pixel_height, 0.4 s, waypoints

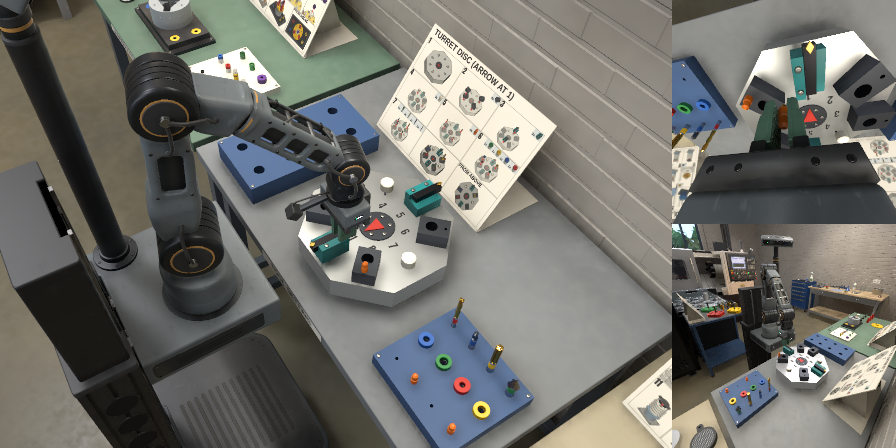R 33 973 764, 1 100 -1, -52 1 86, 12. Base. Camera 1153, 1 78 62, 100 -2 0

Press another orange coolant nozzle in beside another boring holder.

R315189174501500500488 B500500500
